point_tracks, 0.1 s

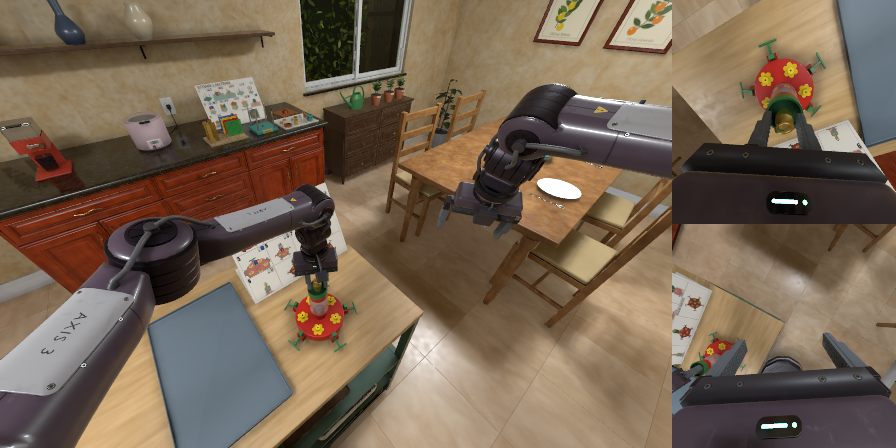R 304 7 581, 10 53 84, 95 22 -25, 110. L -53 170 725, 0 75 66, -99 10 -11, 35. Base. Camera 805, 0 -75 -66
0: (489.5, 193.3, 0.480)
1: (438.1, 220.1, 0.597)
2: (499.0, 232.5, 0.565)
10: (314.0, 254.5, 0.645)
11: (306.8, 283.7, 0.722)
12: (325.8, 281.2, 0.728)
base: (0.000, 0.000, 0.000)

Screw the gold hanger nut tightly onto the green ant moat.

0: (489.3, 193.2, 0.480)
1: (438.0, 220.0, 0.597)
2: (498.9, 232.5, 0.565)
10: (313.5, 254.6, 0.645)
11: (309.2, 284.3, 0.720)
12: (322.7, 280.8, 0.729)
